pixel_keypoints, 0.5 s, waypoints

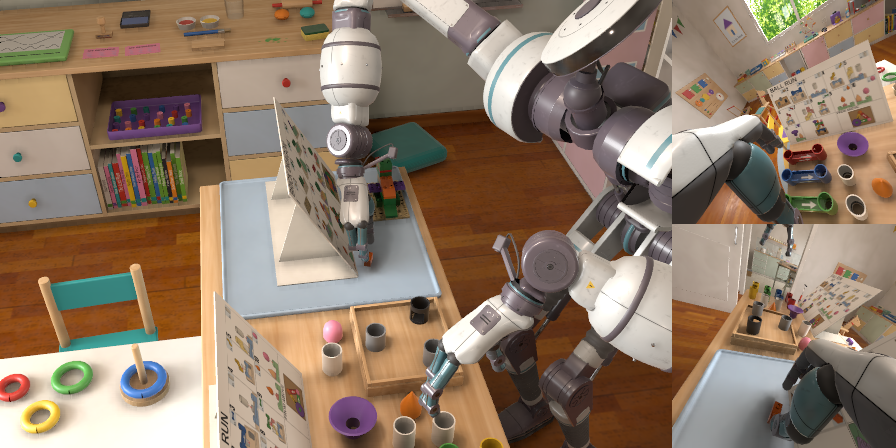R 73 53 1828, 22 79 57, -23 61 -76, 26, tips 21 26 153, 22 90 155, 8 54 92. L 207 254 1243, 1 78 63, 86 -33 40, 119, tips 22 14 152, 30 -130 154, 6 -130 154. Camera 1255, -2 -78 -63

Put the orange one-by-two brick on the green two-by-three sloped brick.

R520484513532535512528553513t500500500i500500500m500500499 L634656500
